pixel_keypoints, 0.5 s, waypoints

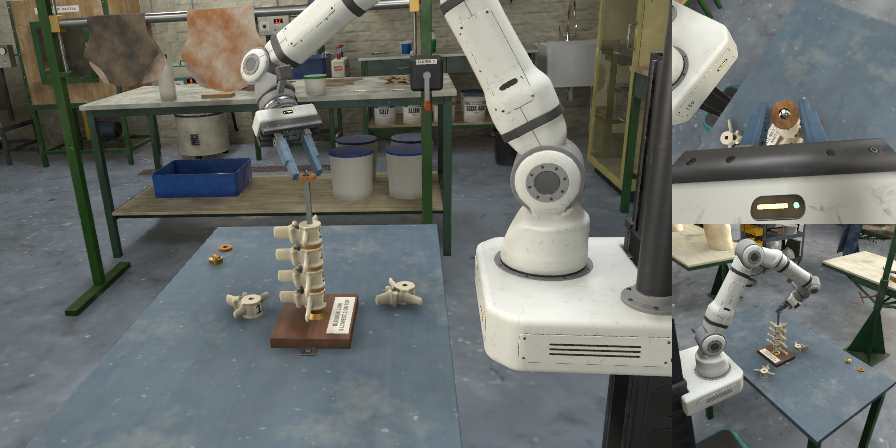R -53 -93 1049, 36 86 -37, -89 20 -40, 33. Base. Camera 557, -6 -94 -33

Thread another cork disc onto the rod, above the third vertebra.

R449393521476473516466477529 B500500500
